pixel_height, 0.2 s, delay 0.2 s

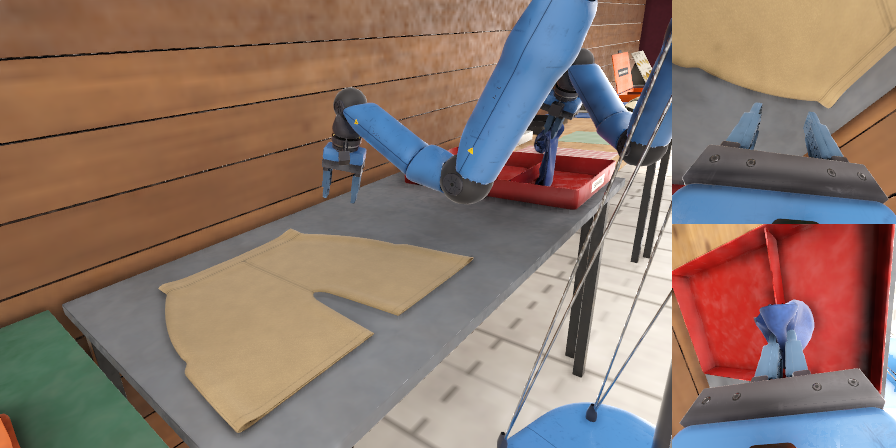R 641 279 1375, -7 91 40, 71 33 -62, 11. L -16 325 1053, -18 97 17, -95 -21 22, 60. Base. Camera 458, -3 36 93, 100 8 0

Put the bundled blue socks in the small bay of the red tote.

R557141151493501497495 L339193133 B500500500
